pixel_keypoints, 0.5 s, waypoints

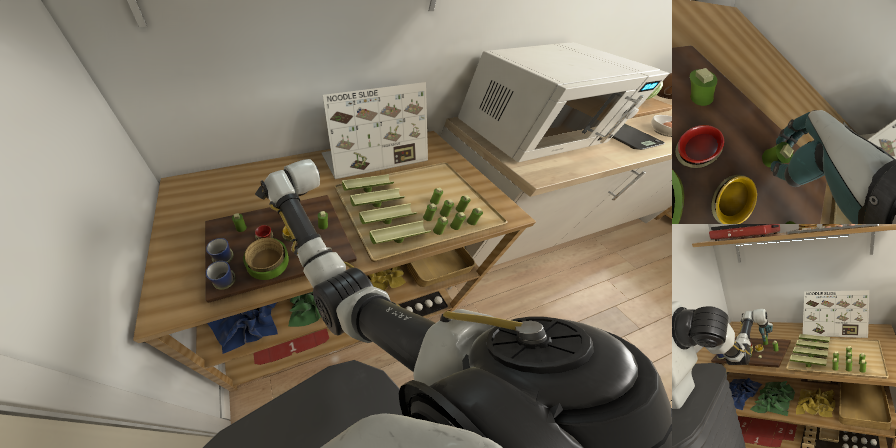R -149 -51 825, -2 66 75, -48 -67 57, 24, tips 16 26 125, 24 66 125, 6 66 125, -10 43 56, -22 42 51. Base. Head -29 47. Camera 1451, 2 -66 -75

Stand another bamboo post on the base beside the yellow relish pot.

R447431502458485491448465511t500487500i500514500m500515500r500499503l500499503 B500499500
